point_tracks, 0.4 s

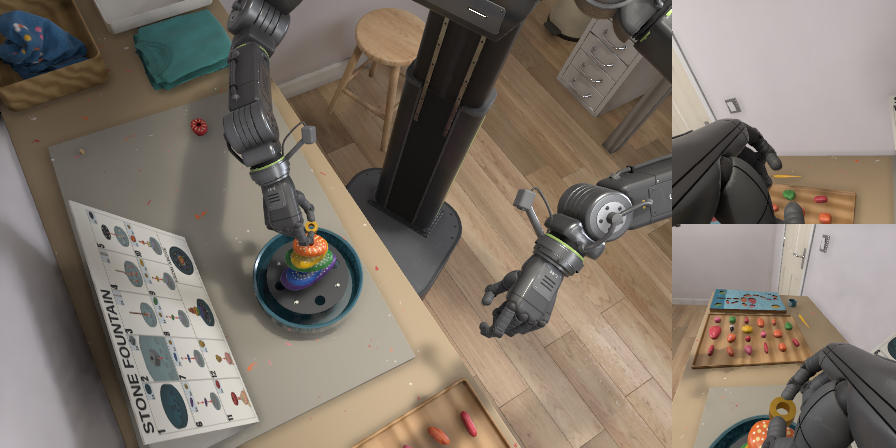R -40 10 907, 47 43 77, -2 88 -48, 9, tips 14 24 91, 15 52 92, 5 38 53, -9 35 47, -18 35 43. L 200 127 733, -56 51 65, 28 -62 73, 20, tips 13 -16 91, 14 -62 91, 5 -37 62, -9 -34 56, -18 -33 50. Base. Camera 1068, 7 -47 -88
0: (272.5, 195.2, 0.814)
1: (312.0, 221.3, 0.914)
2: (311.3, 236.1, 0.900)
3: (0.014, 0.024, 0.091)
4: (0.015, 0.052, 0.092)
5: (0.005, 0.038, 0.053)
6: (-0.009, 0.035, 0.047)
7: (-0.018, 0.035, 0.043)
10: (552.2, 276.5, 0.655)
11: (481.4, 304.7, 0.747)
12: (479.1, 326.8, 0.718)
13: (0.013, -0.016, 0.091)
14: (0.014, -0.062, 0.091)
15: (0.005, -0.037, 0.062)
16: (-0.009, -0.034, 0.056)
17: (-0.018, -0.033, 0.050)
base: (0.000, 0.000, 0.000)

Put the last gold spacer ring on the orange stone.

0: (273.0, 202.8, 0.832)
1: (311.6, 229.7, 0.929)
2: (311.1, 239.9, 0.920)
3: (0.015, 0.030, 0.088)
4: (0.016, 0.044, 0.089)
5: (0.005, 0.038, 0.052)
6: (-0.009, 0.036, 0.047)
7: (-0.018, 0.034, 0.044)
10: (552.1, 276.3, 0.655)
11: (481.3, 304.6, 0.747)
12: (479.0, 326.7, 0.718)
13: (0.014, -0.016, 0.091)
14: (0.014, -0.061, 0.091)
